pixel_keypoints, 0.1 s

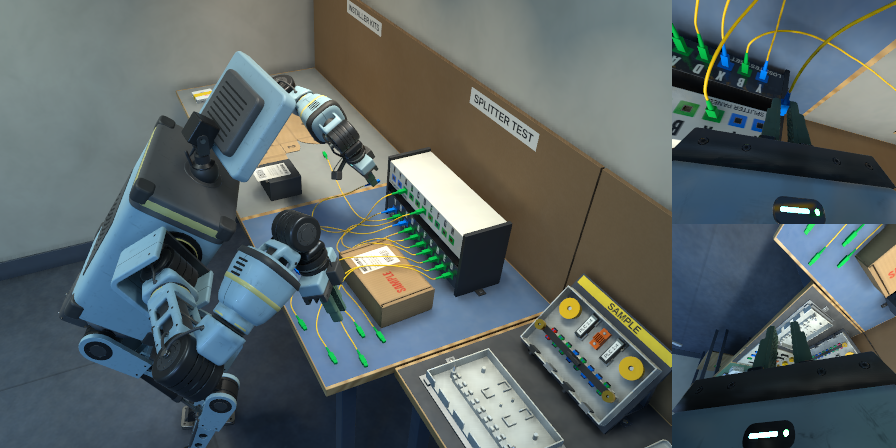R 4 175 1218, 38 78 50, 23 -60 77, 19. L 107 -131 1817, 42 53 74, -53 -51 67, 11. Base. Camera 1149, 0 -80 -61

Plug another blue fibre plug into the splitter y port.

R478561500 L526399485541436481544441484 B500500500
